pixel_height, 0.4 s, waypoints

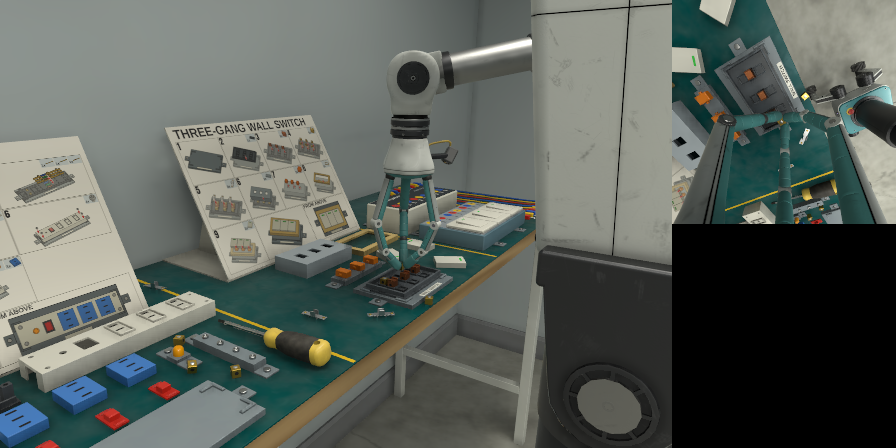R 113 294 823, 0 100 -1, -6 -1 -100, 6, tips 0 -10 199, 4 2 199, -11 8 199. Base. Camera 359, 0 27 96, 100 -1 0

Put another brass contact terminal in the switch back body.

R404275038501504500494t500505498i497498498m507494497 B500500500
